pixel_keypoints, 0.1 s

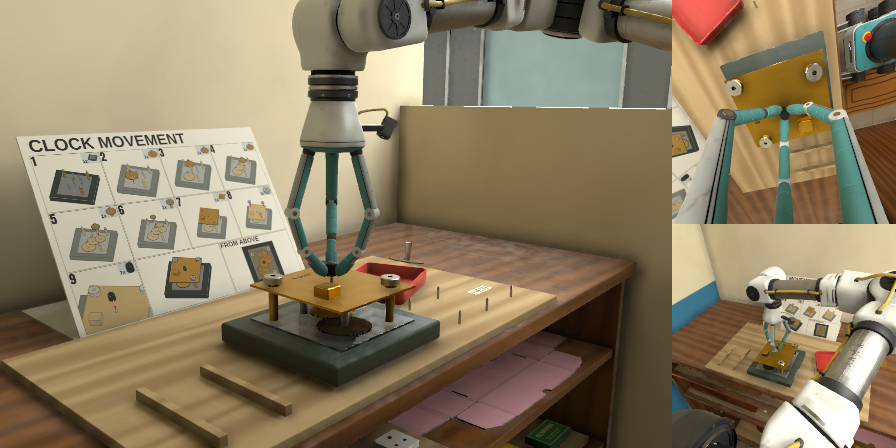R -6 51 797, -1 98 19, 2 19 -98, 9, tips 0 -10 199, 10 5 199, -10 7 199. Base. Camera 320, 0 -98 -20

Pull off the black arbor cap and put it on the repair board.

R495410499494549497495557502t500515494i479491491m520487490 B500500500
